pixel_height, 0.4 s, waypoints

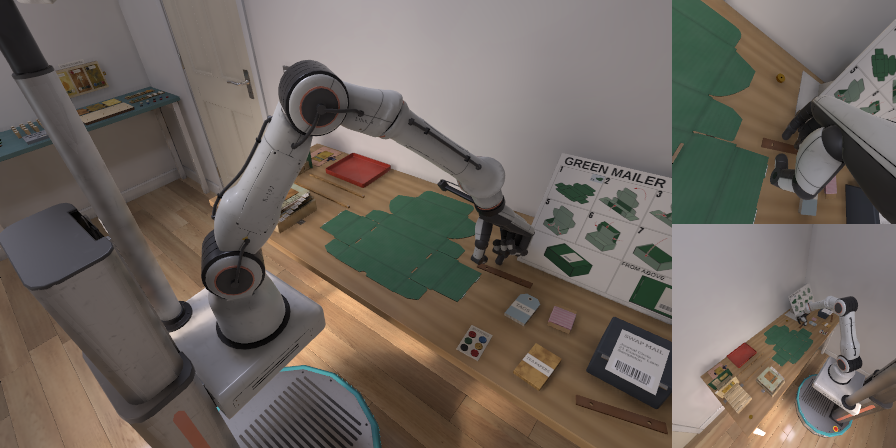R 338 712 716, -13 96 -24, 85 23 48, 21, tips 25 42 154, 22 107 175, 9 62 104, -14 57 93, -30 55 84. Base. Camera 749, -6 60 80, 99 10 0

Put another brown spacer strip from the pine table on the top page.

R499265029517480494496t500496501i502489481m499500502r500501501l500500501 B500500500
